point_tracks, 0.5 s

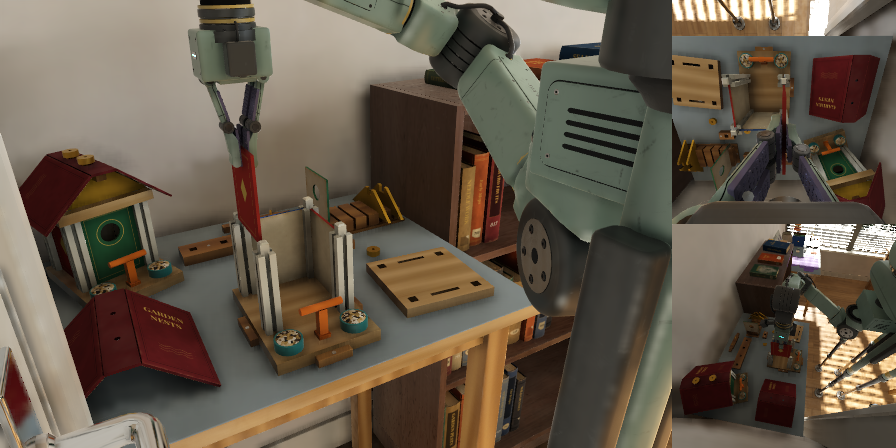R -120 -91 637, 2 91 42, -90 21 -40, 3. Base. Camera 432, -4 -91 -41
0: (229.8, 52.1, 0.587)
1: (249.0, 149.9, 0.642)
2: (231.4, 152.6, 0.633)
base: (0.000, 0.000, 0.000)

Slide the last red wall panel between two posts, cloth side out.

0: (231.1, 63.4, 0.592)
1: (248.8, 159.6, 0.647)
2: (233.7, 162.1, 0.639)
